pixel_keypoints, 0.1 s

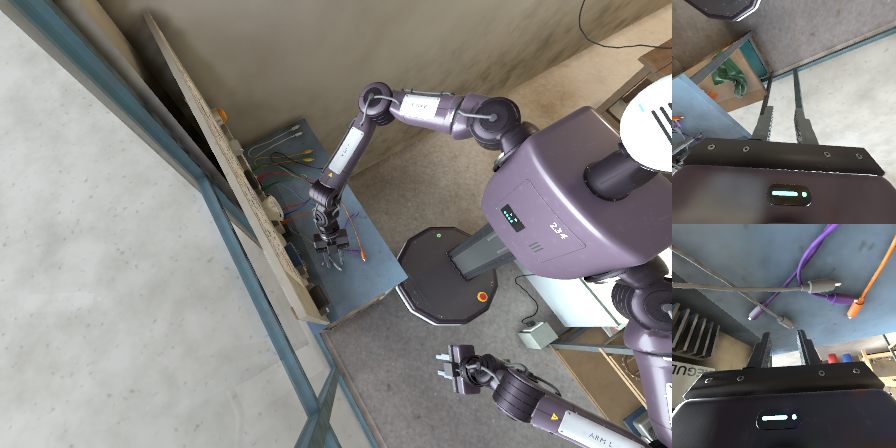R -2 131 1098, 14 79 59, 98 -19 2, 37. L 298 394 888, -25 31 92, 2 95 -32, 30. Base. Camera 1125, -4 -32 -95

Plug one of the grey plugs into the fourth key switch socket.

R494519520491560519506556519 L632715500606723500603694500 B500500500
